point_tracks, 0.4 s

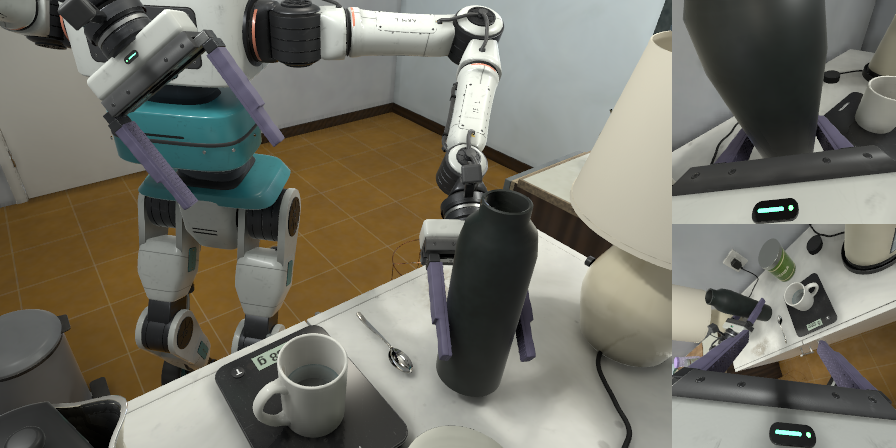R -128 -67 563, 57 79 23, -81 51 29, 128. L 177 148 563, -2 87 -49, -100 -1 2, 85. Camera 539, 1 -83 -56
0: (160.1, 79.8, 0.535)
1: (275.1, 131.2, 0.541)
2: (182.1, 198.8, 0.585)
10: (472.0, 256.4, 0.622)
11: (440.2, 347.3, 0.564)
12: (529.0, 348.6, 0.563)

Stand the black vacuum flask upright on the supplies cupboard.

0: (159.9, 79.4, 0.536)
1: (274.7, 130.9, 0.541)
2: (181.8, 198.5, 0.585)
10: (470.2, 263.4, 0.630)
11: (442.6, 354.0, 0.573)
12: (521.4, 355.5, 0.572)
